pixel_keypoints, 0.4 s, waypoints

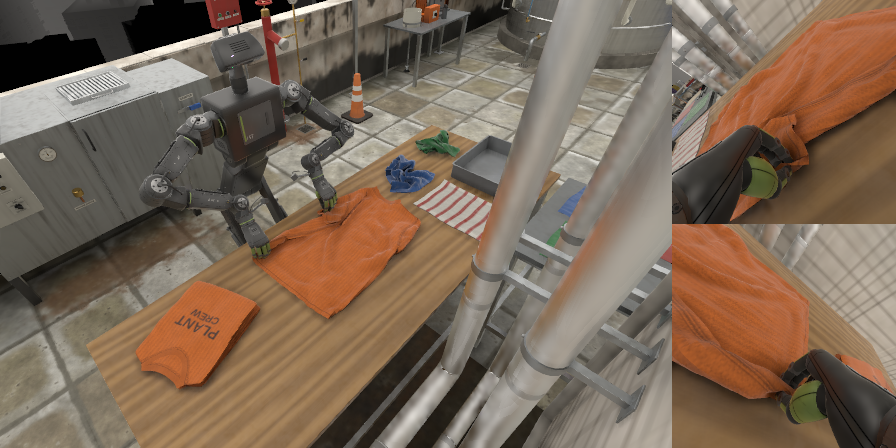R -291 115 1497, 3 74 67, 63 51 -59, 0, tips 17 46 121, 21 59 125, 4 58 124, -13 54 122, -28 56 109. L -52 -70 1677, 3 73 68, -63 -52 58, 0, tips 16 -47 121, 23 -59 125, 4 -58 124, -12 -54 122, -27 -56 109. Base. Camera 1113, -4 -73 -68

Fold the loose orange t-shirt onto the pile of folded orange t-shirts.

R423508499425538500428542500t502518490i499484494m500494498r500500500l500500500 L486439497486469498489472498t502482490i497516493m501504498r500499500l500499500 B500500500
